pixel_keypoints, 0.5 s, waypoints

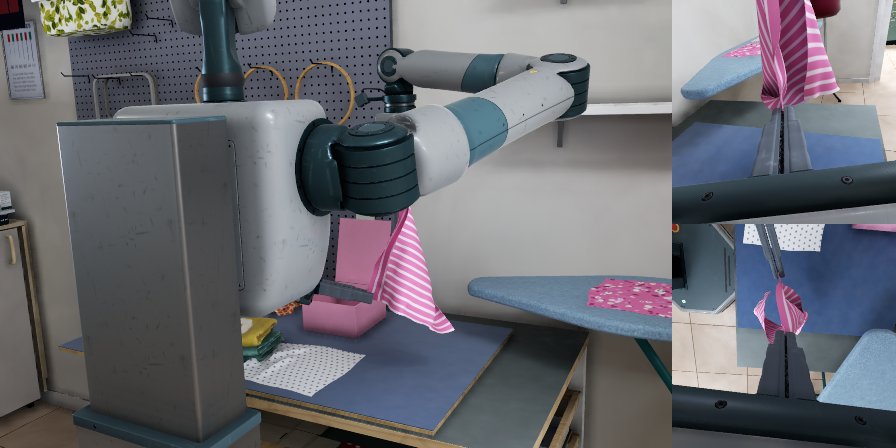R 138 -67 1391, 4 98 20, 55 -19 81, 1. L 70 161 1460, 97 20 -11, -16 21 -97, 2. Base. Camera 657, -4 -98 -20

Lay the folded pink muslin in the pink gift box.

R548391482547477486552476479 L467540544501590527505587521 B500500500
